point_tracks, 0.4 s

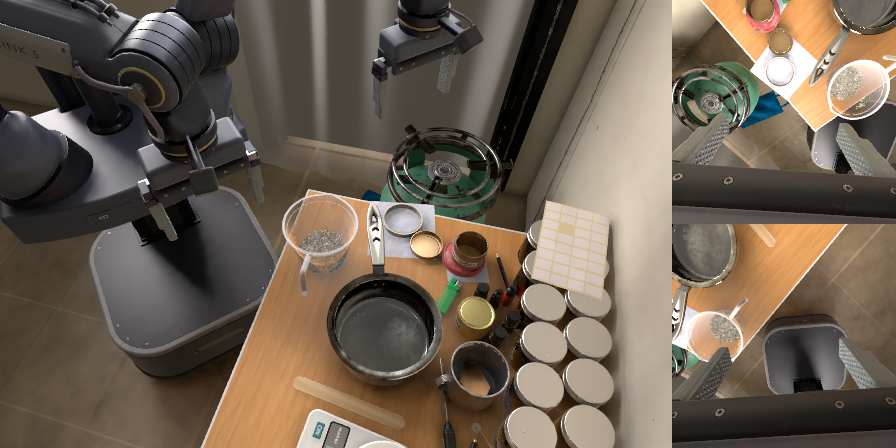R -159 -17 627, 2 59 80, -87 40 -27, 110. L 121 -201 758, 2 59 80, -87 40 -27, 110. Camera 1387, -3 -59 -80
0: (188.5, 142.7, 0.530)
1: (259.0, 190.5, 0.644)
2: (165.0, 230.1, 0.609)
10: (420.8, 25.1, 0.661)
11: (376.8, 109.5, 0.740)
12: (445.2, 82.1, 0.775)

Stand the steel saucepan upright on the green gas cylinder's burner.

0: (186.0, 142.1, 0.530)
1: (256.9, 190.0, 0.645)
2: (162.8, 229.6, 0.609)
10: (419.7, 30.4, 0.662)
11: (379.8, 112.3, 0.743)
12: (440.5, 89.1, 0.774)
